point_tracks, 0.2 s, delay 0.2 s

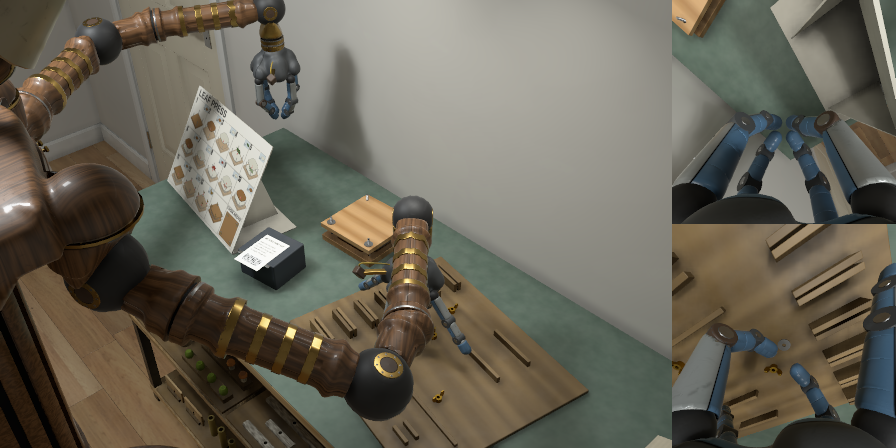R 164 210 1621, 5 80 60, 71 -45 54, 32, tips 0 -25 163, 144 0 160, 0 26 163, -146 0 157. L -151 -305 2005, 5 80 60, -71 45 -54, 16, tips 0 18 179, 18 0 179, 0 -18 178, -18 0 179. Base. Camera 1193, -5 -80 -60
0: (410.9, 278.1, 1.549)
1: (402.4, 326.0, 1.607)
2: (418.2, 313.6, 1.635)
3: (0.000, -0.025, 0.163)
4: (0.144, 0.000, 0.160)
5: (0.000, 0.026, 0.163)
6: (-0.146, 0.000, 0.157)
10: (274.4, 68.2, 1.933)
11: (273.8, 111.9, 1.995)
12: (283.9, 106.9, 2.015)
13: (0.000, 0.018, 0.179)
14: (0.018, 0.000, 0.179)
15: (0.000, -0.018, 0.178)
16: (-0.018, 0.000, 0.179)
base: (0.000, 0.000, 0.000)

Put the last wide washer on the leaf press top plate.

0: (410.7, 281.3, 1.556)
1: (402.2, 328.8, 1.614)
2: (417.9, 316.5, 1.642)
3: (0.000, -0.026, 0.163)
4: (0.146, 0.000, 0.157)
6: (-0.146, 0.000, 0.158)
10: (274.5, 68.2, 1.933)
11: (273.8, 112.0, 1.995)
12: (284.0, 106.9, 2.015)
